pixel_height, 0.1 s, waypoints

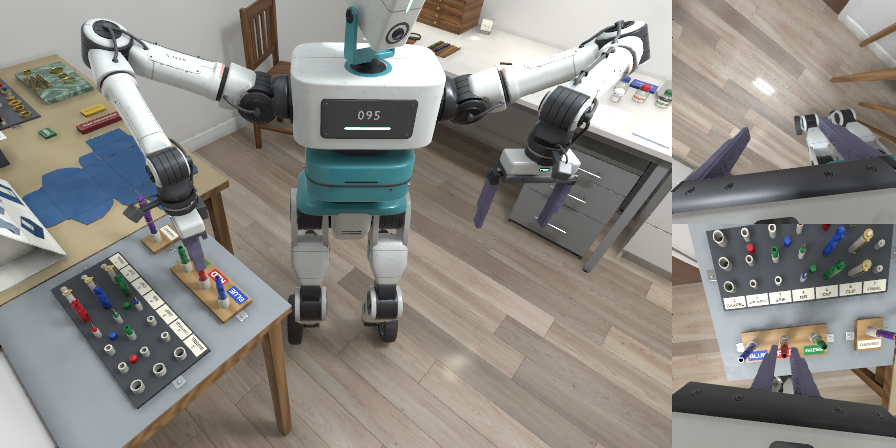R -285 720 590, 0 100 -1, -54 1 84, 24. L 388 589 610, 0 100 0, -100 0 -5, 128. Base. Camera 831, 3 71 70, 100 -4 0

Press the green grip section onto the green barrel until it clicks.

R196258115501500500500 L510219242 B500500500
